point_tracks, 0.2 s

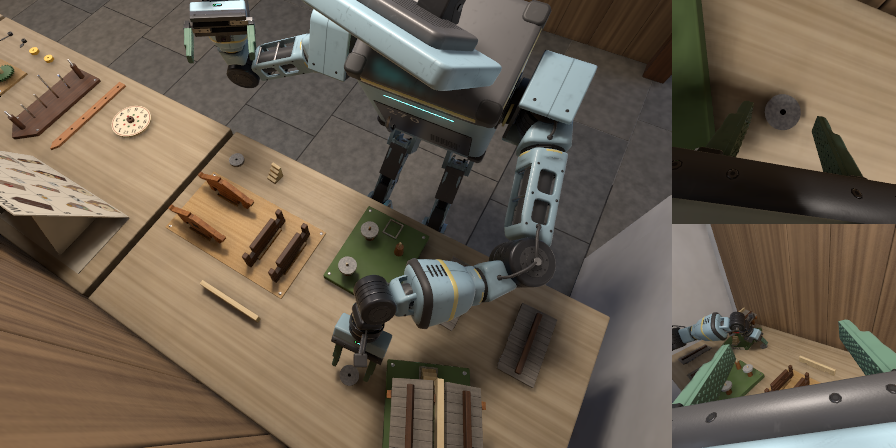R -230 -341 807, 14 92 -37, -99 10 -12, 110. L 34 311 875, -18 81 56, -90 -36 23, 64. Base. Camera 969, -5 -45 -89
0: (218.5, 9.7, 0.852)
1: (253.0, 51.1, 0.815)
2: (186.8, 54.5, 0.800)
10: (363.1, 329.6, 0.808)
11: (333.5, 357.6, 0.885)
12: (368.6, 374.9, 0.865)
base: (0.000, 0.000, 0.000)

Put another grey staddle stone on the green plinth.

0: (218.5, 9.6, 0.852)
1: (253.1, 50.9, 0.815)
2: (186.9, 54.3, 0.800)
10: (362.7, 328.9, 0.809)
11: (333.1, 357.4, 0.885)
12: (368.3, 374.6, 0.865)
